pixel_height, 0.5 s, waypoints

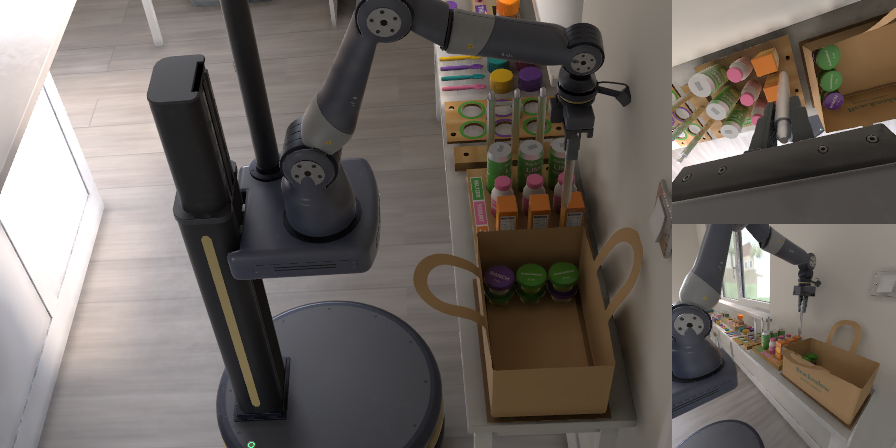R 312 1173 1286, -1 100 0, -2 0 -100, 17. Base. Camera 1468, -8 72 69, 99 11 0

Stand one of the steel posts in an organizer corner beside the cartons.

R572191198500500500492 B500500500
